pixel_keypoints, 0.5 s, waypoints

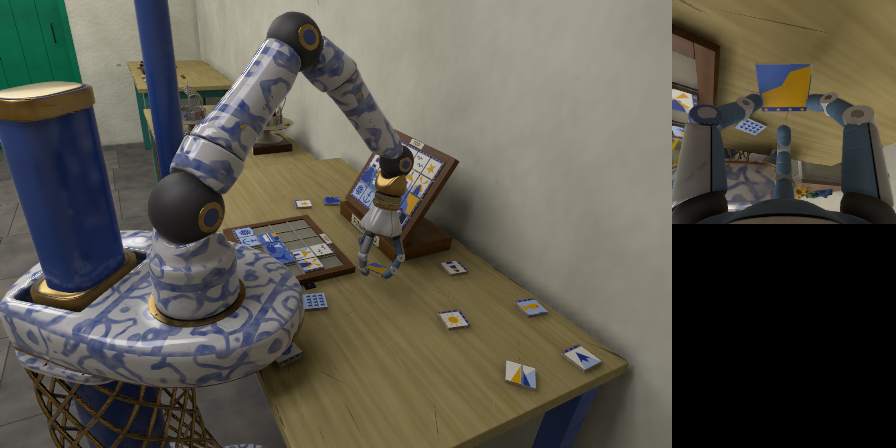R 81 103 1002, -19 95 26, 40 32 -86, 47, tips 0 -36 147, 31 19 146, -19 11 143. Base. Camera 626, 4 -88 -47

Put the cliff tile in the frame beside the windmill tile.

R499481523485553498504561527t500510498i492488497m500500500 B500500500
